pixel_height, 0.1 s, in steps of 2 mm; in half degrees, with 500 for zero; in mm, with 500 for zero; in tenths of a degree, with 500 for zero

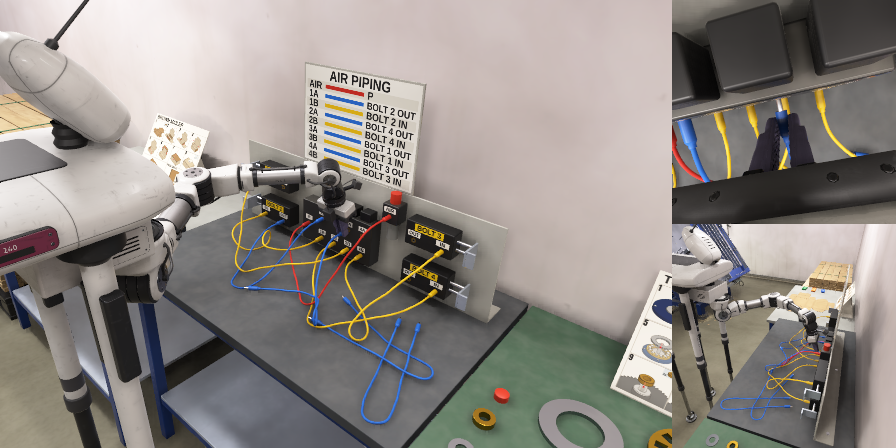R 45 707 1330, 21 95 25, 75 0 -66, 12. Base. Camera 1705, 2 46 89, 100 -4 0

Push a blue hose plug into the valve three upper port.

R343229499500500500489 B500500500
